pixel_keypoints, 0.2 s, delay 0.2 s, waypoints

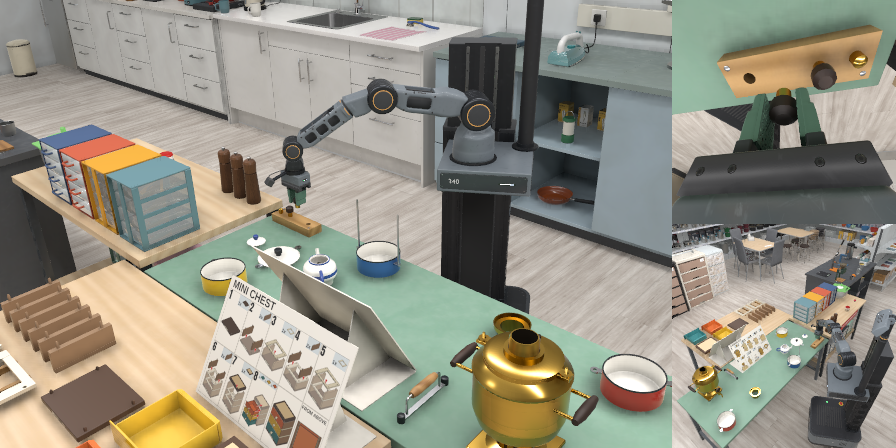R -134 -85 2370, 5 89 45, -69 -29 66, 26. Base. Camera 1816, -6 -89 -45

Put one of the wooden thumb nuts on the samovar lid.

R458413499463463503459460496 B500500499
